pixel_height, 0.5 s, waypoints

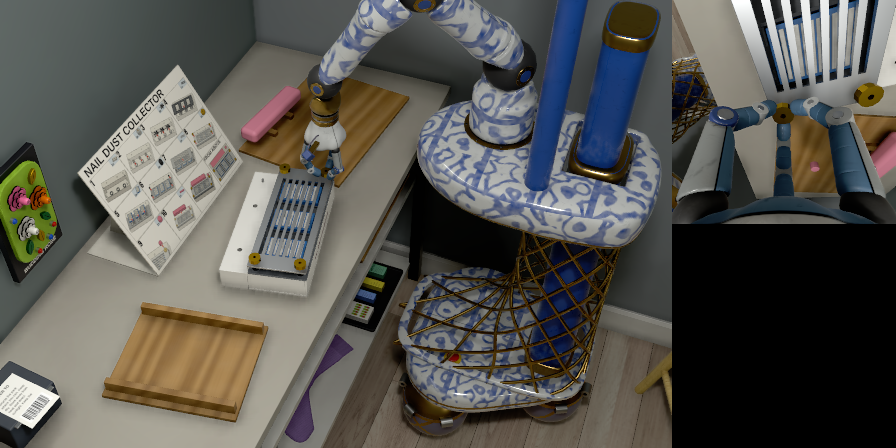R -40 1365 1535, -1 100 1, -59 -1 81, 19, tips 0 -18 145, 16 8 146, -15 8 145. Base. Camera 1462, -1 71 71, 100 1 0

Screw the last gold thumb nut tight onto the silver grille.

R326169096499635500485t500511495i487493493m510490494 B500500500
